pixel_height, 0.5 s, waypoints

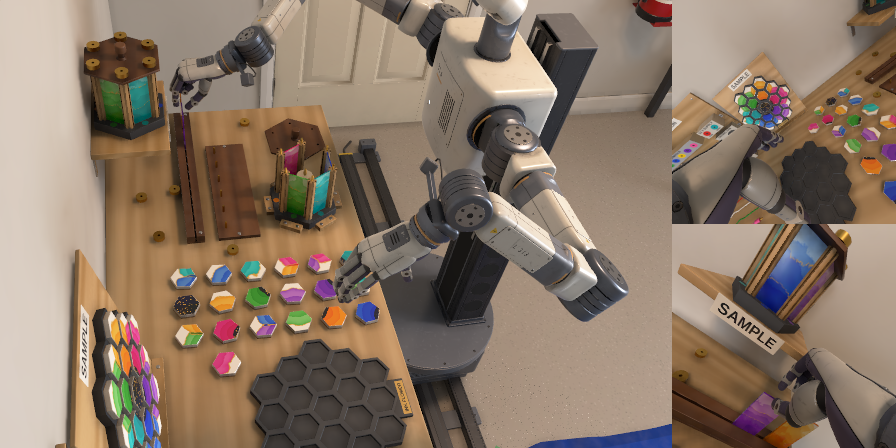R -252 1053 1302, -36 93 -7, -91 -37 -18, 4, tips 15 33 124, 16 61 126, 6 44 74, -10 40 66, -21 39 60. L 159 889 685, 0 100 0, 98 0 21, 96, tips 15 12 123, 21 -106 124, 4 -106 125, -13 -107 122, -28 -104 102. Base. Camera 1197, 8 74 67, 99 -11 0

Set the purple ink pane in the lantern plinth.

R182110118504501481500t500500500i500499500m500500500r500500500l500500500 L373279308 B500500500
